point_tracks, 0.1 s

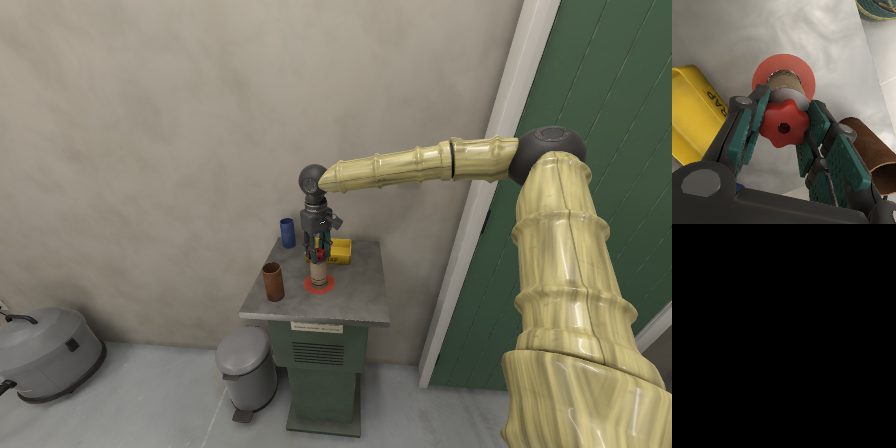R -56 87 752, 0 87 49, -77 31 -56, 37. Base. Head -26 30. Camera 1455, 0 -87 -49
0: (315.6, 216.9, 0.693)
1: (324.3, 247.6, 0.768)
2: (309.4, 254.5, 0.736)
base: (0.000, 0.000, 0.000)
head: (-0.450, 0.515)

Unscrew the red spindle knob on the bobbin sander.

0: (315.4, 216.8, 0.692)
1: (327.5, 246.0, 0.774)
2: (305.4, 256.1, 0.728)
